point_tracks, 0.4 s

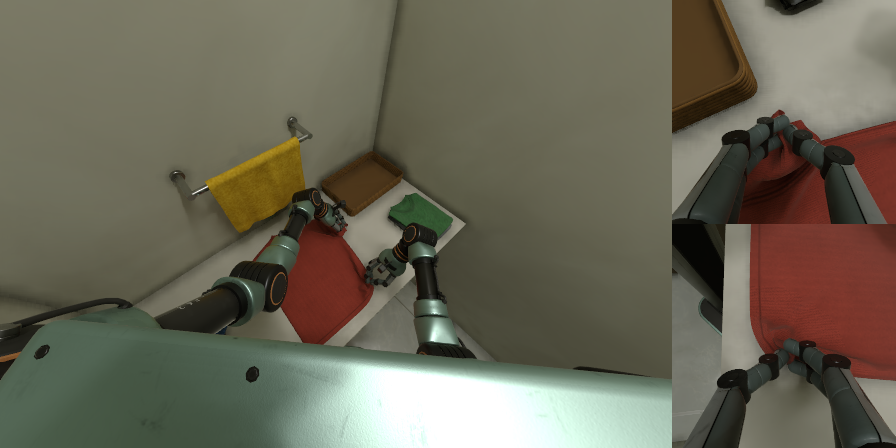R 124 192 763, -46 66 59, -63 -72 31, 0, tips 0 -3 145, 12 8 149, -12 12 144. L 19 -1 893, 47 31 83, 24 86 -46, 0, tips 0 7 146, 12 -2 148, -12 -7 148. Base. Head 5 57. Camera 790, 0 -54 -84
0: (393.2, 259.5, 0.692)
1: (373.5, 281.7, 0.760)
2: (369.5, 277.1, 0.766)
3: (0.000, -0.003, 0.145)
4: (0.012, 0.008, 0.149)
5: (-0.012, 0.012, 0.144)
10: (324.5, 212.3, 0.794)
11: (340.4, 225.0, 0.888)
12: (339.1, 220.7, 0.898)
13: (0.000, 0.007, 0.146)
14: (0.012, -0.002, 0.148)
15: (-0.012, -0.007, 0.148)
base: (0.000, 0.000, 0.000)
head: (0.087, 0.995)

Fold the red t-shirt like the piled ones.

0: (393.2, 259.6, 0.692)
1: (373.5, 281.7, 0.760)
2: (369.5, 277.1, 0.766)
3: (0.000, 0.011, 0.138)
4: (0.012, -0.011, 0.141)
5: (-0.012, 0.010, 0.143)
13: (0.000, -0.010, 0.138)
14: (0.012, 0.011, 0.141)
15: (-0.012, 0.007, 0.141)
